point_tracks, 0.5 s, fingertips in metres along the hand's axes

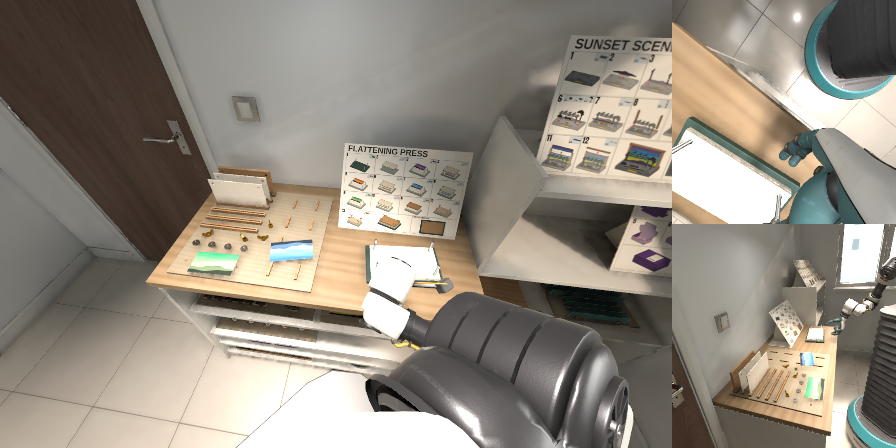R 154 150 699, 17 -28 94, -1 96 29, 73, tips 14 3 124, 24 90 126, 6 90 125, -10 40 66, -21 39 59. Base. Head -40 46. Camera 708, 0 -69 -72
0: (393.9, 303.8, 0.586)
1: (393.0, 262.6, 0.686)
2: (390.6, 293.1, 0.712)
3 thumb: (0.014, 0.003, 0.124)
4 index: (0.024, 0.090, 0.126)
5 middle: (0.006, 0.090, 0.125)
6 ring: (-0.010, 0.040, 0.066)
7 little: (-0.021, 0.039, 0.059)
base: (0.000, 0.000, 0.000)
head: (-0.698, 0.804)

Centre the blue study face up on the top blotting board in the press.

0: (394.4, 303.7, 0.586)
1: (393.4, 262.6, 0.686)
2: (391.0, 293.1, 0.713)
3 thumb: (0.015, 0.003, 0.124)
4 index: (0.023, 0.090, 0.126)
7 little: (-0.021, 0.039, 0.058)
base: (0.002, -0.037, 0.245)
